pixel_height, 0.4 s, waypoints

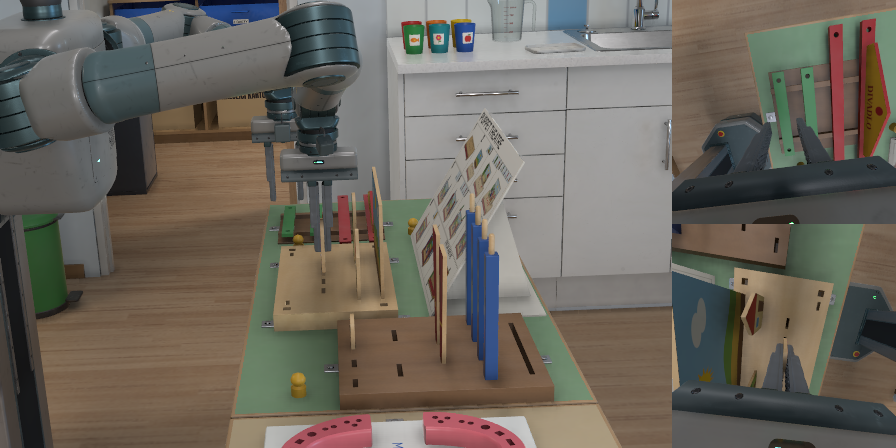R -46 582 1674, 0 100 0, -100 0 -1, 5. L -128 606 2068, 0 100 0, 100 0 1, 46. Base. Camera 660, -1 31 95, 100 4 0

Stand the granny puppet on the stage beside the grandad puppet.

R322247068501500500495 L286193055 B500500500
